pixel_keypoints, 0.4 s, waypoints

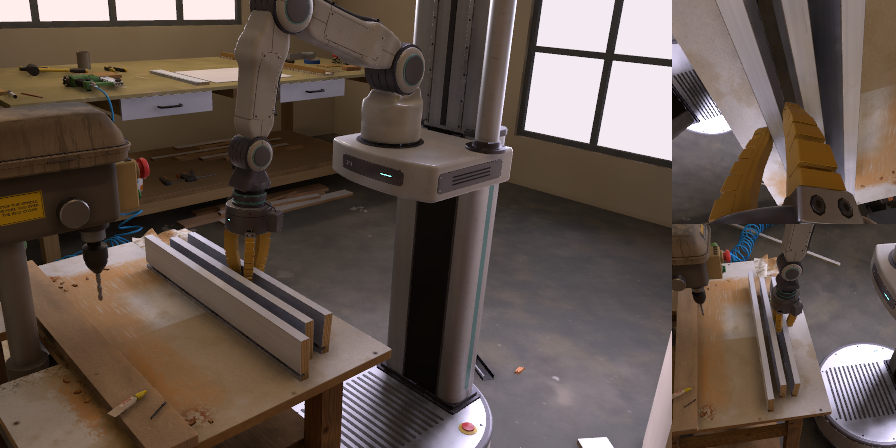R -176 99 1234, -7 95 32, -74 16 -65, 25. Camera 599, 3 -93 -36

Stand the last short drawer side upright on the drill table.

R412488500422569503398579497
